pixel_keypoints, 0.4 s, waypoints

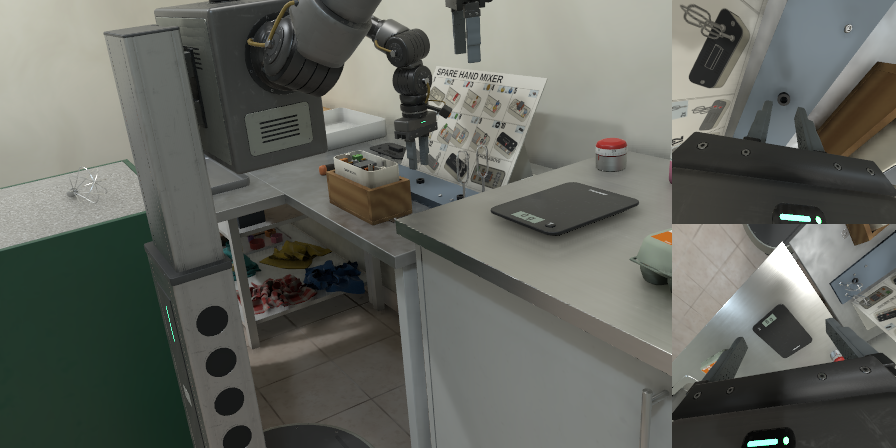R 228 -301 1162, 12 92 36, -2 -36 93, 110. L 210 -156 1691, 12 92 36, -73 33 -60, 32. Base. Camera 568, -12 -92 -36

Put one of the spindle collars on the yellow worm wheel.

R625138500 L580360509
